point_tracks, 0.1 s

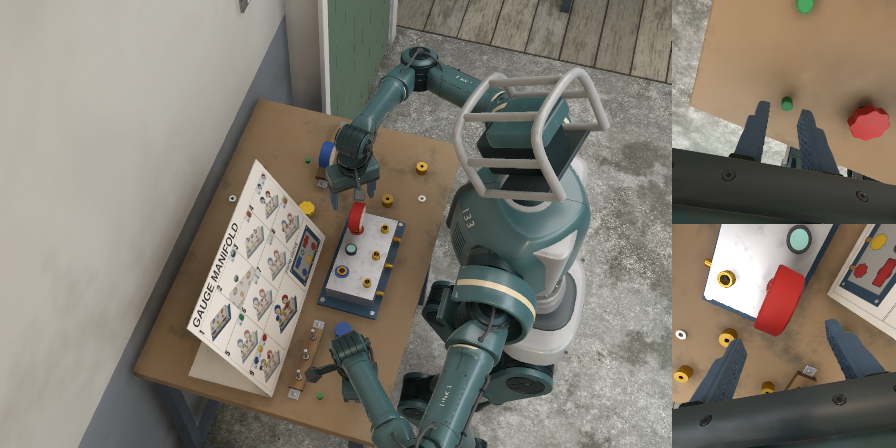R 38 -60 1985, 1 54 84, -93 32 -19, 78. L 52 353 1842, 13 53 84, 4 -85 53, 28. Base. Camera 1784, -1 -53 -85
0: (351.7, 165.7, 1.883)
1: (371.2, 190.2, 1.994)
2: (331.7, 203.7, 1.975)
10: (353.1, 366.8, 1.742)
11: (359.8, 378.4, 1.855)
12: (359.2, 400.0, 1.830)
base: (0.000, 0.000, 0.000)

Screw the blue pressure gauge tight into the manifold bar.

0: (348.3, 157.7, 1.891)
1: (362.5, 176.4, 2.011)
2: (334.1, 202.2, 1.974)
10: (353.1, 366.7, 1.742)
11: (359.8, 378.3, 1.855)
12: (359.2, 400.0, 1.829)
